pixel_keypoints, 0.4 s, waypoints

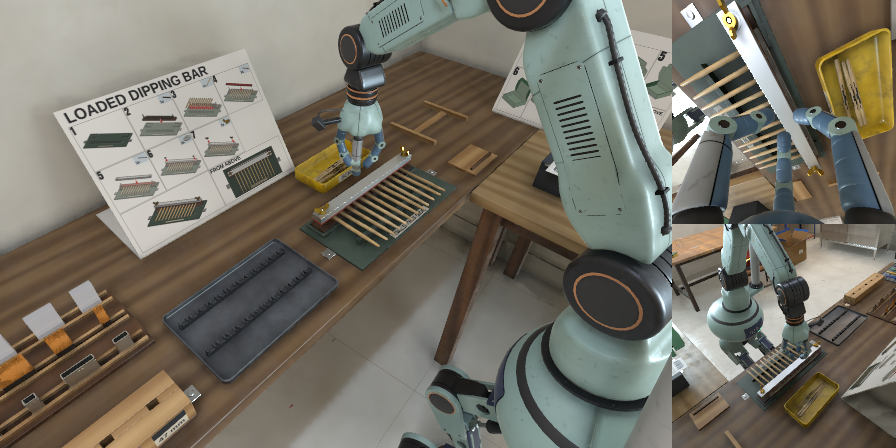R 46 -129 926, -2 73 68, 14 -67 73, 25, tips 0 -21 147, 18 10 147, -18 10 146. Base. Camera 634, 2 -73 -68

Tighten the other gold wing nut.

R547315548547394551535383537t500501500i500500500m500500500 B500500500
